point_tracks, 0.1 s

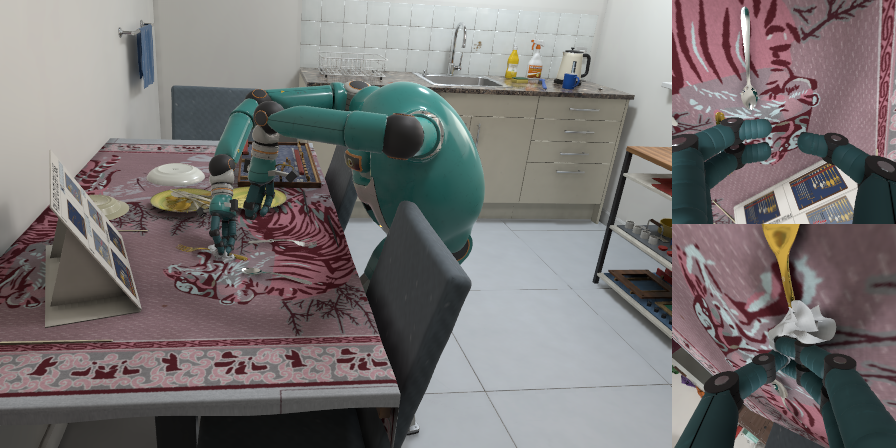R -302 68 1524, 6 96 -26, 39 22 89, 0, tips 0 -5 145, 12 0 146, -12 2 148. L -188 -16 1331, -18 93 32, -22 28 -93, 21, tips 0 20 130, 12 -18 130, -12 -18 130. Base. Camera 690, 6 -92 -38
0: (221.4, 205.5, 1.555)
1: (219.6, 247.9, 1.515)
2: (223.8, 249.2, 1.533)
3: (0.000, -0.005, 0.145)
4: (0.012, 0.000, 0.146)
5: (-0.012, 0.002, 0.148)
10: (261.5, 166.7, 1.292)
11: (251.1, 218.7, 1.311)
12: (257.4, 213.9, 1.350)
13: (0.000, 0.020, 0.130)
14: (0.012, -0.018, 0.130)
15: (-0.012, -0.018, 0.130)
base: (0.000, 0.000, 0.000)

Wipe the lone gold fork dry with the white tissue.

0: (231.8, 207.4, 1.550)
1: (228.2, 250.3, 1.513)
2: (232.1, 251.6, 1.531)
3: (0.000, 0.021, 0.129)
4: (0.012, -0.017, 0.135)
5: (-0.012, -0.020, 0.134)
10: (261.6, 166.4, 1.292)
11: (251.1, 218.4, 1.311)
12: (257.4, 213.6, 1.350)
13: (0.000, 0.021, 0.130)
